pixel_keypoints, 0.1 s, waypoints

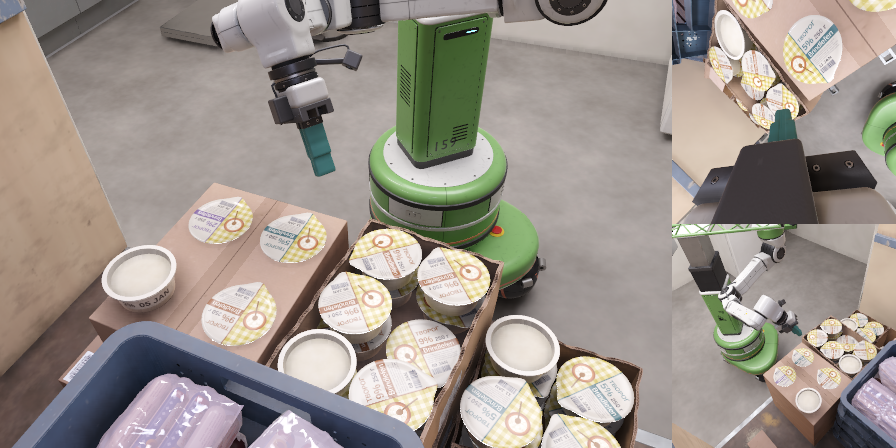R -19 -85 857, 30 92 25, -36 -13 92, 0. Camera 1036, -6 -71 -70

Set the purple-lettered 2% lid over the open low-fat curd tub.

R430304527451423516449422517
